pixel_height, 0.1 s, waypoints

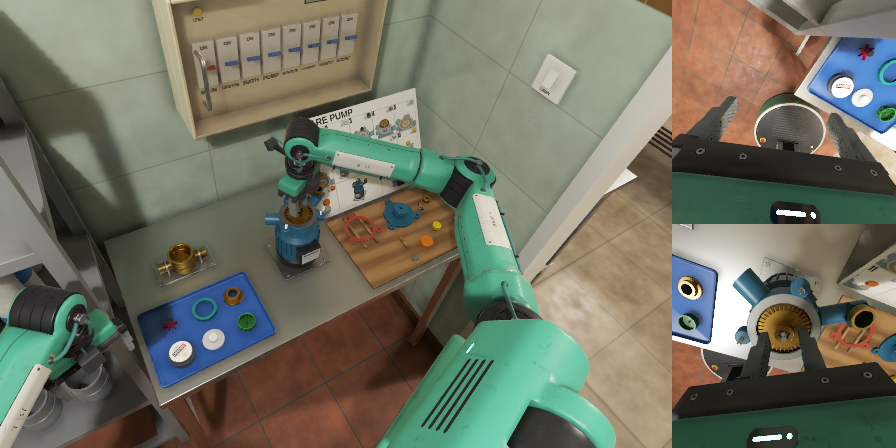R -18 795 702, -1 100 0, 49 0 87, 34. L -352 791 286, 0 100 0, 63 0 78, 110. Base. Camera 996, 7 77 63, 100 -9 0

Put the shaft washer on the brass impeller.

R306200221500501500508 L097367205500500500500 B500500500
